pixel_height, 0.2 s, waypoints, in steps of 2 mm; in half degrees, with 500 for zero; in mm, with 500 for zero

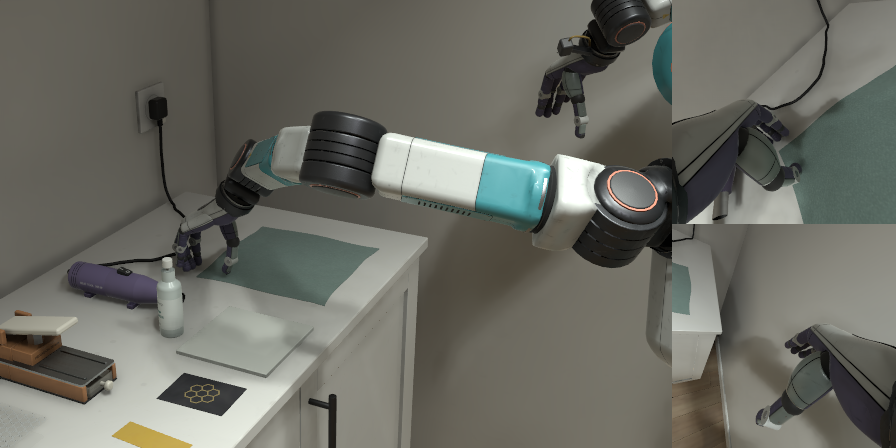R 380 449 1492, 0 100 0, -34 0 94, 93, tips 15 -10 122, 21 103 119, 4 105 123, -13 105 119, -28 101 98. L -208 685 1422, 0 100 0, 91 0 -41, 46, tips 15 -17 121, 21 -77 123, 4 -78 123, -12 -78 120, -28 -81 107. Camera 1565, 0 39 92, 100 -1 0

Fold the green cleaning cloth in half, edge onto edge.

R560119558500500500500 L211267435500500500494t500497500i500502500m500502500r500500500l500502500
